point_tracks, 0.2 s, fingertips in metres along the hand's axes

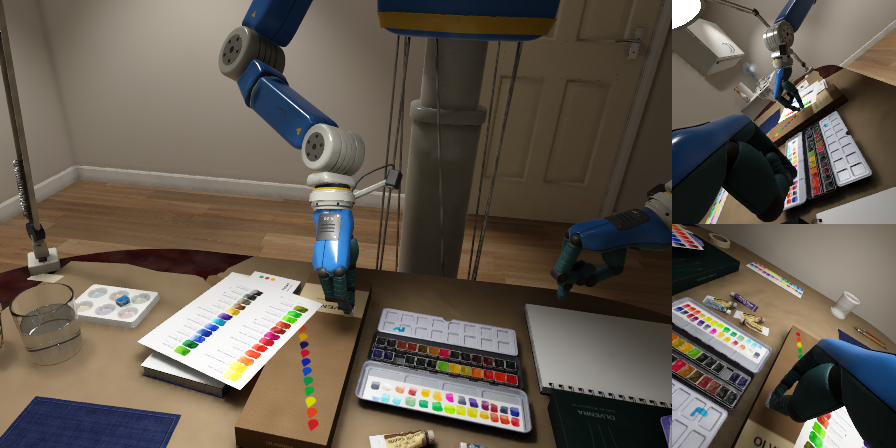R 18 114 723, 20 85 48, -30 52 -80, 0, tips 14 41 124, 16 57 125, 7 45 63. L 307 90 653, -28 86 42, 96 23 18, 0, tips 21 -44 80, 18 -48 125, 7 -44 75. Camera 506, 3 -89 -45
0: (330.5, 231.5, 0.665)
1: (349.2, 295.9, 0.731)
2: (345.4, 304.7, 0.715)
3 thumb: (0.014, 0.041, 0.124)
4 index: (0.016, 0.057, 0.125)
5 middle: (0.007, 0.045, 0.063)
10: (612.5, 212.1, 0.603)
11: (572.2, 292.5, 0.655)
12: (559.1, 289.5, 0.651)
13 thumb: (0.021, -0.044, 0.080)
14 index: (0.018, -0.048, 0.125)
15 middle: (0.007, -0.044, 0.075)

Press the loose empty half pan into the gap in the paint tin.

0: (356.7, 249.7, 0.651)
1: (380.1, 311.5, 0.716)
2: (377.0, 321.3, 0.701)
3 thumb: (0.017, 0.058, 0.117)
4 index: (0.019, 0.041, 0.118)
10: (612.5, 212.0, 0.603)
11: (572.2, 292.4, 0.655)
12: (559.1, 289.3, 0.651)
13 thumb: (0.022, -0.045, 0.080)
14 index: (0.017, -0.048, 0.124)
15 middle: (0.006, -0.044, 0.075)
